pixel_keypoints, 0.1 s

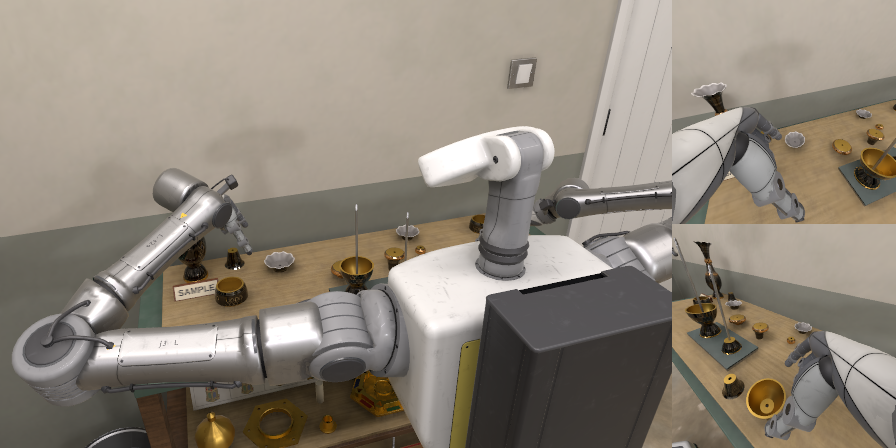R 407 75 1301, -38 91 17, -59 -38 72, 58, tips 10 0 134, 16 102 135, 7 47 80, -11 43 71. L -199 23 1127, 51 68 53, 27 45 -85, 68, tips 9 7 133, 16 -109 135, 7 -47 80, -11 -43 71. Base. Camera 1593, -3 -88 -48

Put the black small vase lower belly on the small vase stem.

R675482501668556498642535503t500500500i500500500m500500500r500500500 L377457500t500500500i500500500m500500500r500500500 B500500500
